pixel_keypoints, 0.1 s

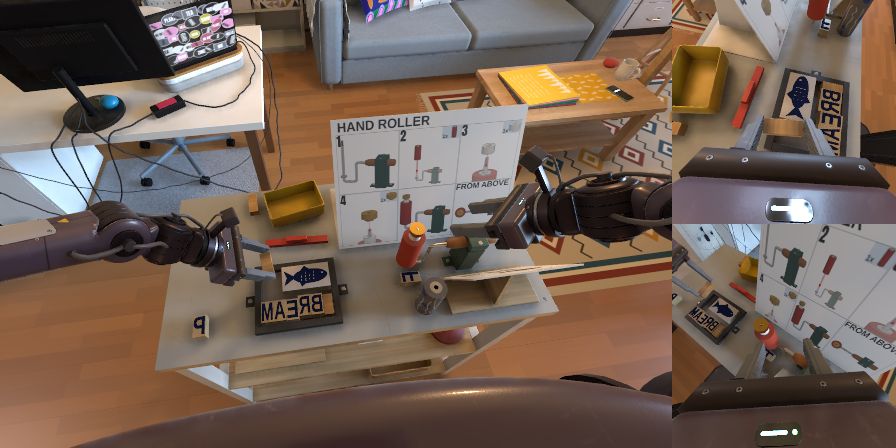R 235 -9 583, -50 4 86, 67 -61 42, 54. L -148 80 682, 62 26 74, 29 79 -53, 57. Base. Head -8 56. Camera 694, 0 -56 -83

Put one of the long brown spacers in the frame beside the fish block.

L383543505434588500433545494 B500500500
